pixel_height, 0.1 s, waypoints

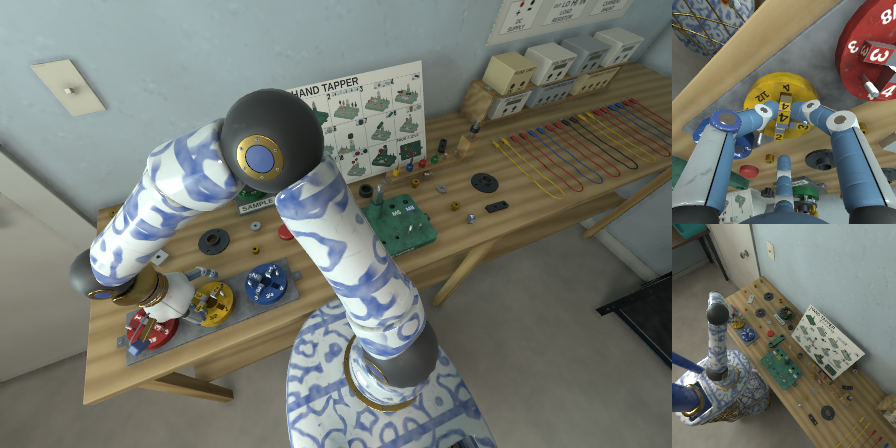R -301 612 205, 10 99 13, -72 -2 70, 51, tips 0 -13 147, 11 8 147, -65 38 147. Base. Head -22 55. Camera 675, 0 82 57, 100 0 0

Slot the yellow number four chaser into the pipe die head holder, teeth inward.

R197307062500501501486t500507498i492490494m500500500 B500500500 E501500
